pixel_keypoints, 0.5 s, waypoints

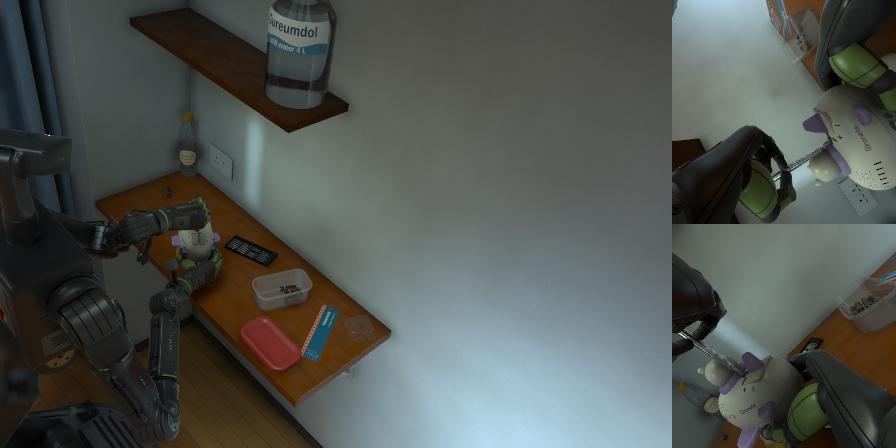R -389 77 1727, -31 -54 78, 94 -6 33, 73, tips 16 3 125, 21 92 126, 4 90 125, -12 85 121, -28 104 102. L -371 -48 1653, 6 -49 87, -98 -21 -5, 0, tips 19 -35 107, 19 -52 108, 7 -45 62, -10 -44 55, -22 -42 50. Base. Camera 1271, 14 -77 -62

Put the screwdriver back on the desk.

R368578500348541502376538499t504554487i498463495m501480496r500500500l500501499 L351506499360472499367474499t501486494i505518484m500500500r500500500l500500500 B500500500
